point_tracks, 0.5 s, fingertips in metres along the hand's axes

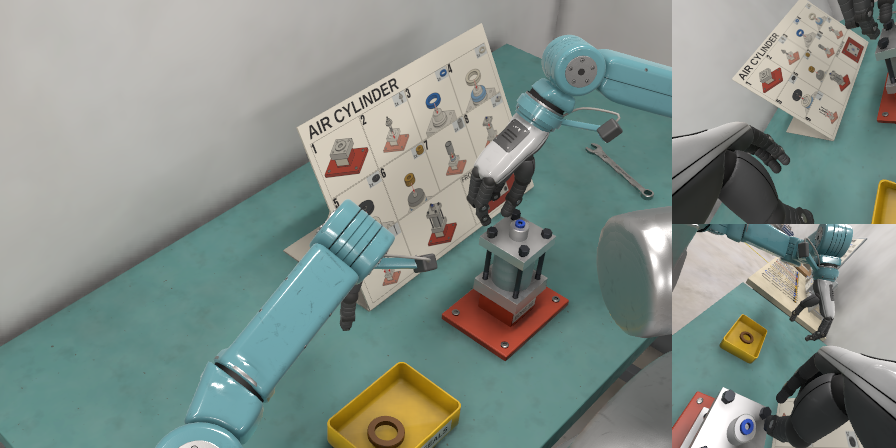R 220 -15 1248, 1 75 66, -88 32 -36, 9, tips 15 30 124, 15 64 125, 7 43 74. L 3 96 1155, -1 75 66, 26 64 -72, 57, tips 15 -10 124, 21 -83 126, 4 -83 125. Base. Camera 1005, 0 -75 -66
0: (506.1, 141.1, 1.168)
1: (504.3, 208.8, 1.253)
2: (487.2, 215.4, 1.243)
3 thumb: (0.015, 0.030, 0.124)
4 index: (0.015, 0.064, 0.125)
5 middle: (0.007, 0.043, 0.074)
10: (337.9, 227.6, 1.076)
11: (345.3, 320.3, 1.127)
12: (329.2, 277.7, 1.183)
13 thumb: (0.015, -0.010, 0.124)
14 index: (0.021, -0.083, 0.126)
15 middle: (0.004, -0.083, 0.125)
base: (0.000, 0.000, 0.000)

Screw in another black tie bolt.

0: (503.6, 155.3, 1.183)
1: (491.8, 219.0, 1.272)
2: (493.6, 230.4, 1.254)
3 thumb: (0.015, 0.033, 0.124)
4 index: (0.016, 0.060, 0.125)
5 middle: (0.006, 0.043, 0.074)
10: (337.7, 227.8, 1.076)
11: (345.3, 320.6, 1.127)
12: (329.0, 277.6, 1.183)
